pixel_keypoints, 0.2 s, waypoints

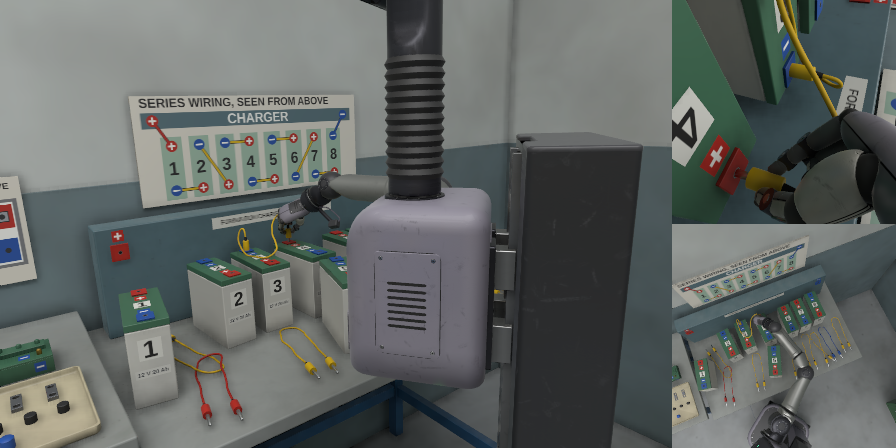R -130 19 1297, -17 55 82, -96 9 -26, 4, tips 11 28 104, 13 50 105, 6 38 53, -8 37 47. Base. Camera 503, -4 -97 -22

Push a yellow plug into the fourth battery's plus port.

R455468502457506501446509500t502494501i500506500m500499505r500498507 B500500500
